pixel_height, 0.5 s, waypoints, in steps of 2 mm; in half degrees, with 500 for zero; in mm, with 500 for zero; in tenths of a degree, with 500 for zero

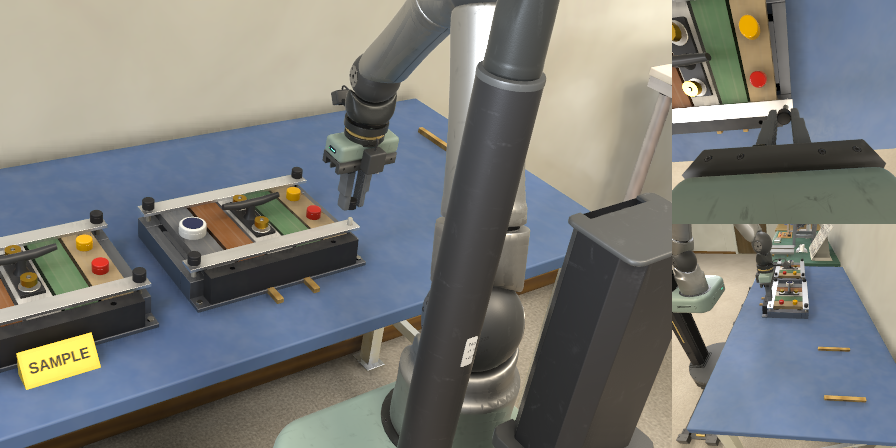R 105 705 1234, -4 100 6, 84 0 55, 19. Base. Camera 1592, 6 52 85, 99 -11 0

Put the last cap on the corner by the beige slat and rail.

R351206436500500500489 B500500500
